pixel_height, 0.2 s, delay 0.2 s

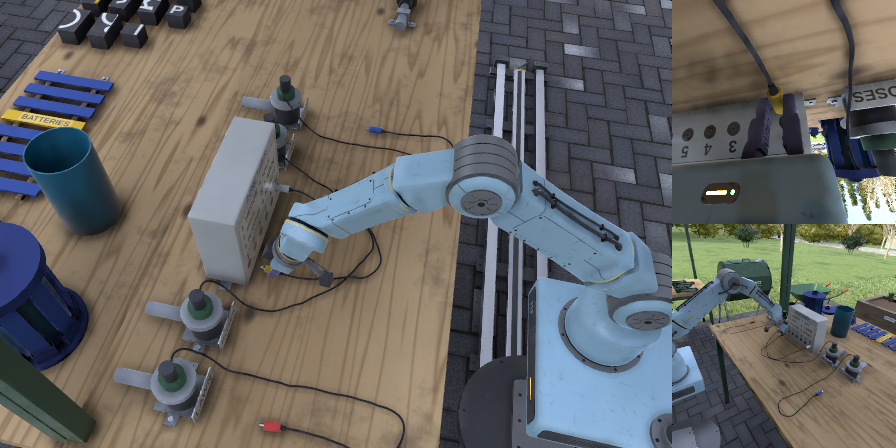R -105 972 578, -39 92 8, -20 0 -98, 14. Camera 1018, 2 81 58, 100 -2 0

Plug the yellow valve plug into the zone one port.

R274276022500500500486
